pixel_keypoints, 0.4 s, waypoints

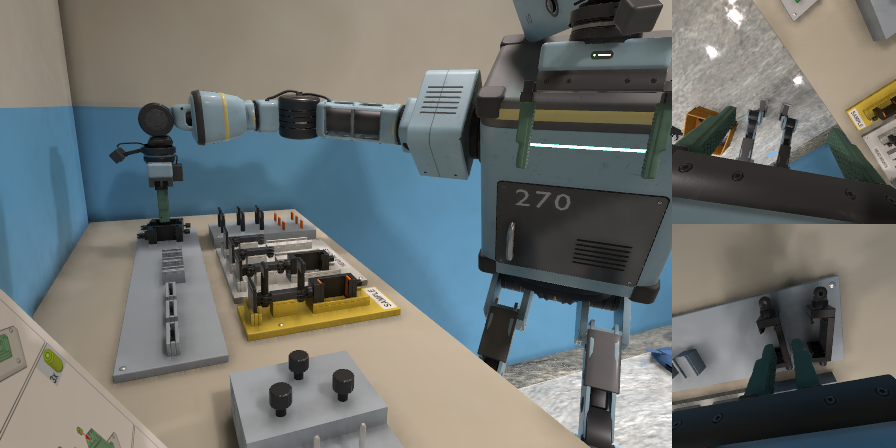R -385 -20 945, -2 96 27, -36 -26 90, 20. L 270 -68 461, -2 96 27, -87 -15 47, 110. Base. Camera 300, 2 -96 -27

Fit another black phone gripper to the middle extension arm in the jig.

R324425507329507506329500506 L765230500
